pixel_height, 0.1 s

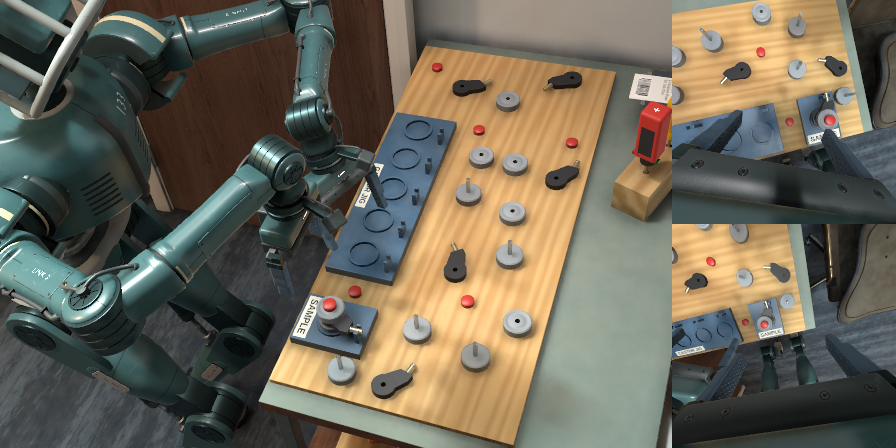R -191 1093 882, 0 100 0, -36 0 -93, 110. L -117 1201 1039, 26 93 -26, -72 1 -69, 110. Base. Camera 1390, -9 75 65, 99 12 0

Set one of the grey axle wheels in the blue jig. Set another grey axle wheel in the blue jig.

R300256298500500500500 L355220189500500500500 B534521557
